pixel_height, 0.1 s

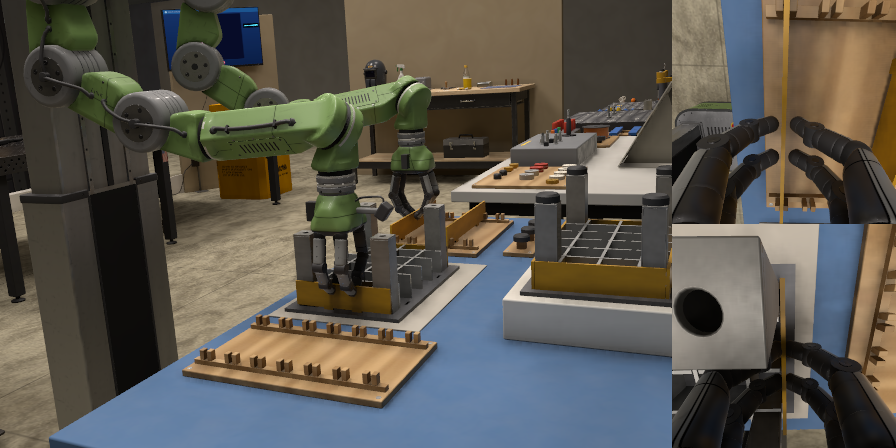R -13 337 1096, -1 100 -1, -44 -1 -90, 0, tips 18 -7 145, 18 6 146, -18 6 146, -18 -7 145. L 153 331 1599, 0 100 0, 89 0 -46, 10, tips 19 13 147, 18 -13 146, -18 -12 146, -18 13 147. Base. Camera 385, -2 21 98, 100 7 0

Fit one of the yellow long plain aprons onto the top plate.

R343286044500500500501t500531479i500457465m500458466r500542466 L414211054500500500501t500499500i500500500m500501500r500499500 B500500500
